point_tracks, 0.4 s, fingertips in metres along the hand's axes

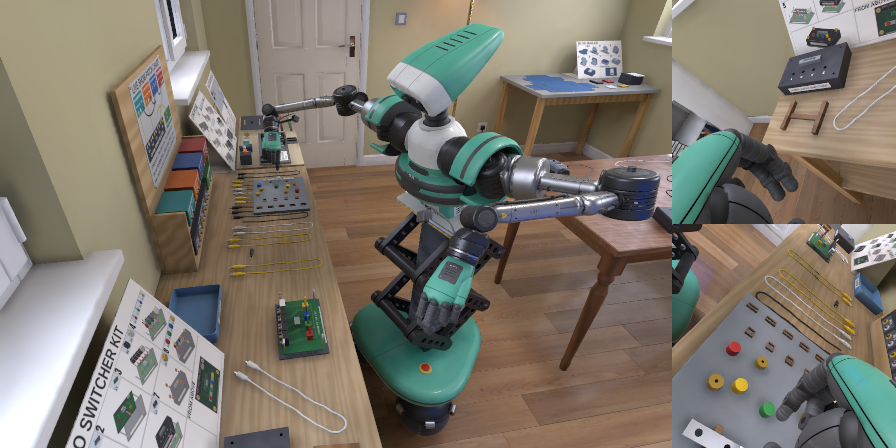R -244 -242 1701, -2 85 53, 14 53 -84, 10, tips 15 29 124, 15 65 125, 6 43 74, -10 40 66, -21 39 60. L 192 192 820, -2 84 54, 61 -42 68, 22, tips 15 -28 124, 24 -65 125, 7 -65 125, -10 -40 66, -21 -39 59. Base. Camera 805, 1 -84 -54
0: (274.5, 137.0, 1.637)
1: (276.2, 163.2, 1.713)
2: (276.3, 166.2, 1.688)
3 thumb: (0.015, 0.029, 0.124)
4 index: (0.015, 0.065, 0.125)
5 middle: (0.006, 0.043, 0.074)
6 ring: (-0.010, 0.040, 0.066)
7 little: (-0.021, 0.039, 0.060)
10: (440.1, 271.9, 0.756)
11: (435.3, 312.6, 0.835)
12: (425.9, 324.7, 0.806)
13 thumb: (0.015, -0.028, 0.124)
14 index: (0.024, -0.065, 0.125)
15 middle: (0.007, -0.065, 0.125)
16 ring: (-0.010, -0.040, 0.066)
17 little: (-0.021, -0.039, 0.059)
base: (0.000, 0.000, 0.000)

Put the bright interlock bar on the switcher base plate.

0: (274.7, 142.8, 1.666)
1: (276.7, 168.1, 1.744)
2: (277.0, 171.2, 1.719)
4 index: (0.015, 0.064, 0.125)
10: (440.0, 272.0, 0.756)
11: (435.3, 312.8, 0.835)
12: (425.9, 324.8, 0.806)
